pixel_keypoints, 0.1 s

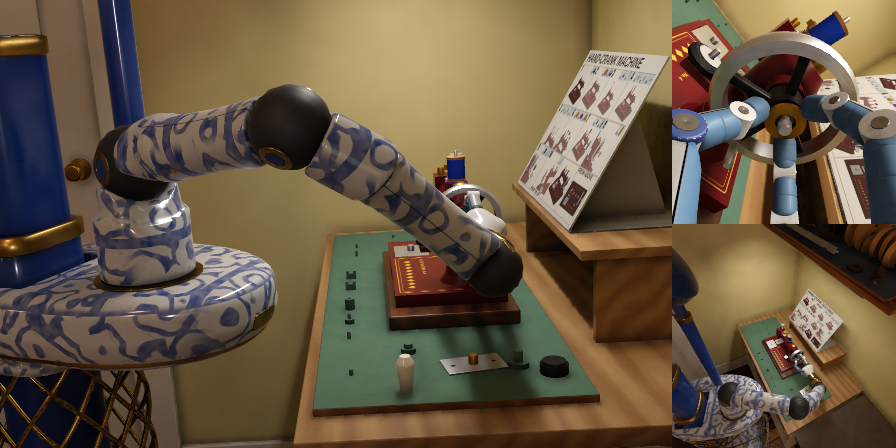R 210 -1 1272, 3 -23 97, 87 -47 -14, 26, tips 0 -20 146, 19 11 147, -17 11 147. Base. Camera 482, -7 -97 -23

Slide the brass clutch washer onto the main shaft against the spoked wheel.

R641526501621504501639491502t500504499i495498498m505497498 B500500500
